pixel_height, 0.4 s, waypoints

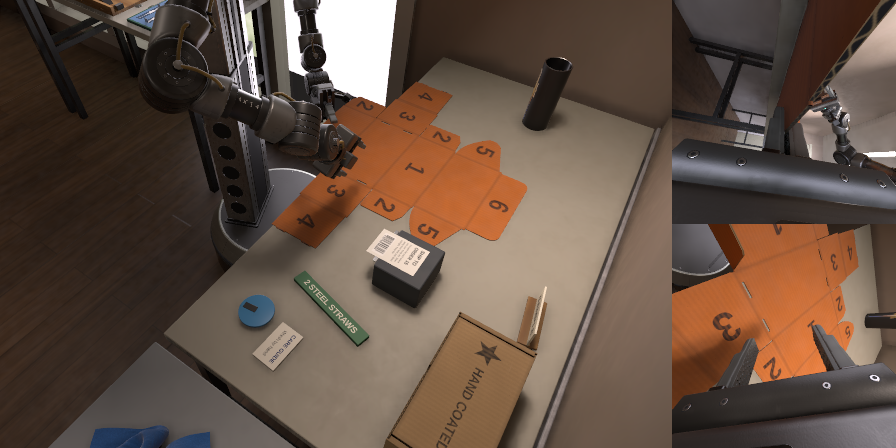R 46 768 860, 37 72 58, 55 -68 48, 70. L 4 883 1154, 26 0 -97, 0 -100 0, 3. Base. Camera 884, 1 76 65, 100 -1 0

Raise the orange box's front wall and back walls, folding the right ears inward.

R386185125505479514500 L332118010500500501498 B500500500
